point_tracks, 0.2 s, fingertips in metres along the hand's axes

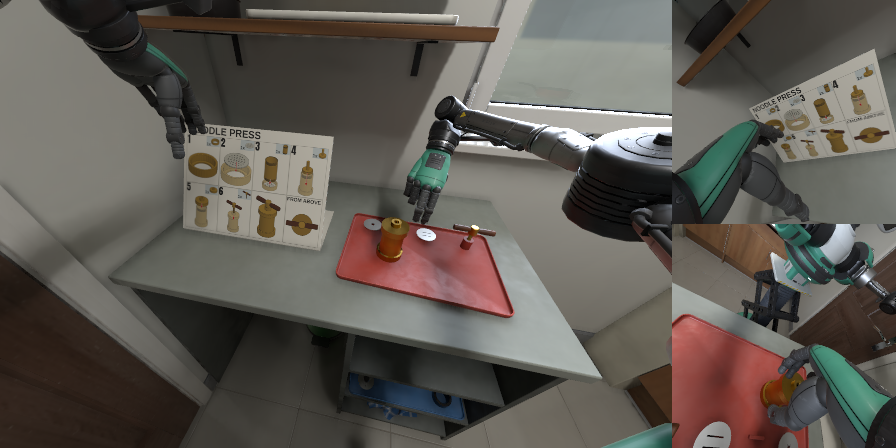R 211 -30 539, -6 77 63, -48 54 -69, 47, tips 15 15 124, 24 77 125, 7 78 125, -10 41 66, -21 39 60. L -248 -145 378, -4 78 63, 21 62 -76, 96, tips 15 12 123, 21 -106 124, 4 -106 125, -13 -107 122, -28 -104 102. Base. Camera 450, 4 -78 -63
0: (440.1, 163.6, 0.463)
1: (425.2, 203.7, 0.563)
2: (419.4, 217.6, 0.516)
3 thumb: (0.015, 0.015, 0.124)
4 index: (0.024, 0.077, 0.125)
5 middle: (0.007, 0.078, 0.125)
6 ring: (-0.010, 0.041, 0.066)
7 little: (-0.021, 0.039, 0.060)
10: (154.5, 46.3, 0.302)
11: (176.8, 149.7, 0.334)
12: (196.8, 126.6, 0.422)
13 thumb: (0.015, 0.012, 0.123)
14 index: (0.021, -0.106, 0.124)
15 middle: (0.004, -0.106, 0.125)
16 ring: (-0.013, -0.107, 0.122)
17 little: (-0.028, -0.104, 0.102)
base: (0.000, 0.000, 0.000)

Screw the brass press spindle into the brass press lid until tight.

0: (443.9, 164.2, 0.466)
1: (425.9, 206.2, 0.557)
2: (426.7, 215.7, 0.526)
3 thumb: (0.016, 0.029, 0.122)
4 index: (0.023, 0.071, 0.125)
5 middle: (0.006, 0.072, 0.124)
6 ring: (-0.010, 0.040, 0.064)
7 little: (-0.021, 0.039, 0.059)
10: (154.2, 46.2, 0.302)
11: (176.7, 149.7, 0.334)
12: (196.7, 126.7, 0.421)
